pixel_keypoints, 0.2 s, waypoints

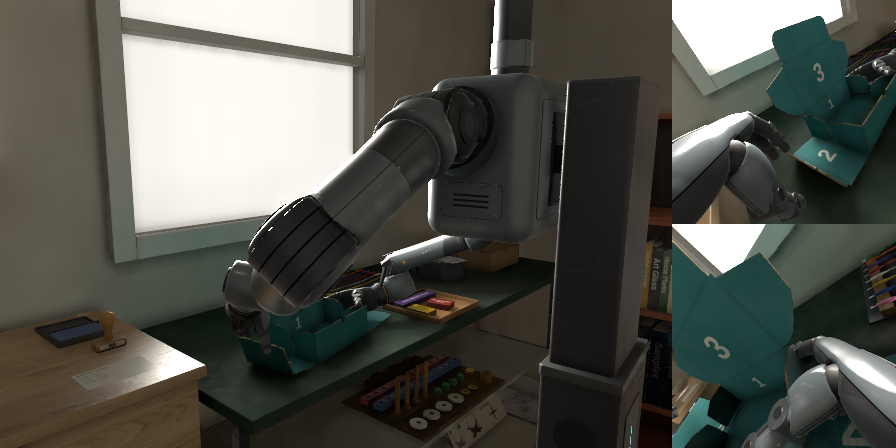R -4 232 1370, -50 33 -80, -83 8 55, 96, tips 35 -31 113, 31 121 116, 6 117 123, -12 33 67. L -153 229 1040, 15 88 46, 48 34 -81, 56, tips 17 -11 123, 27 -84 124, 6 -84 125, -13 -40 67. Base. Camera 1296, 0 -99 -16

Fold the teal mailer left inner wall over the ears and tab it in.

R519604498516636499480633499t485503503i500498501m500500500r500500500 L396611485425698479404678476t500500500i500500500m500500499r500500500 B500500500
